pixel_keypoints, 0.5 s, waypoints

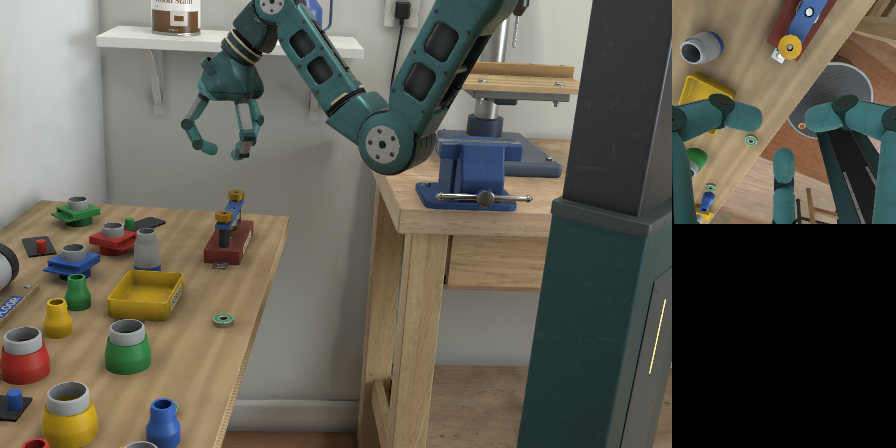R -165 -106 1216, -6 94 33, 100 6 0, 38, tips 0 -28 136, 23 13 136, -23 13 136. Base. Camera 501, 6 -94 -33

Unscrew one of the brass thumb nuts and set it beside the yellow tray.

R396283498375396498414399499t500501500i500501500m500501500 B532499453
